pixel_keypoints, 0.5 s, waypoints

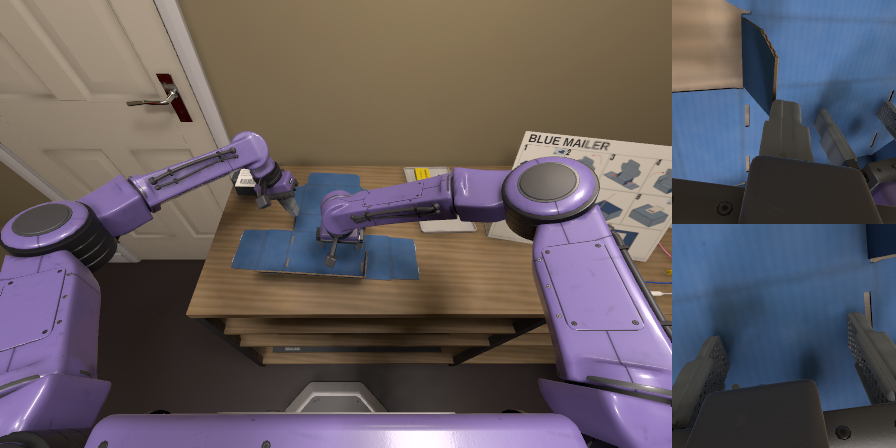R 12 56 726, 2 39 92, 100 5 -4, 93. L -119 -39 712, 34 59 73, 92 -8 -37, 0. Base. Head 0 52. Camera 624, 0 -62 -79

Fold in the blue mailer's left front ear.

R503508513483529510523532511 L402461391428508415421500427 B500500500
